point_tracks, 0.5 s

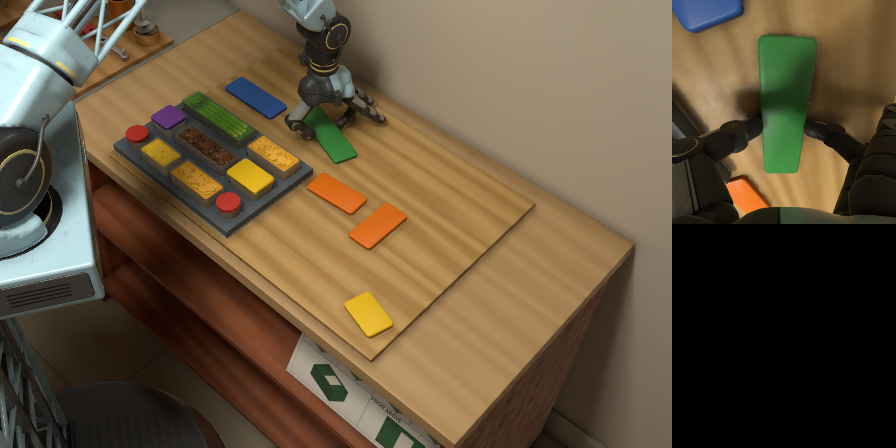R -22 -207 1805, 1 65 76, 89 -36 29, 50, tips 0 -38 160, 30 125 157, 0 35 161, -30 121 160. Base. Camera 1243, 2 -66 -75
0: (324.2, 87.8, 1.713)
1: (311.0, 134.8, 1.794)
2: (339.3, 124.6, 1.815)
3: (0.000, -0.038, 0.160)
4: (0.030, 0.125, 0.157)
5: (0.000, 0.035, 0.161)
6: (-0.030, 0.121, 0.160)
base: (0.000, 0.000, 0.000)

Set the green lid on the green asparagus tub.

0: (323.8, 88.2, 1.714)
1: (314.1, 134.0, 1.798)
2: (336.3, 125.8, 1.813)
3: (0.000, -0.039, 0.167)
4: (0.030, 0.118, 0.163)
5: (0.000, 0.028, 0.158)
6: (-0.030, 0.118, 0.163)
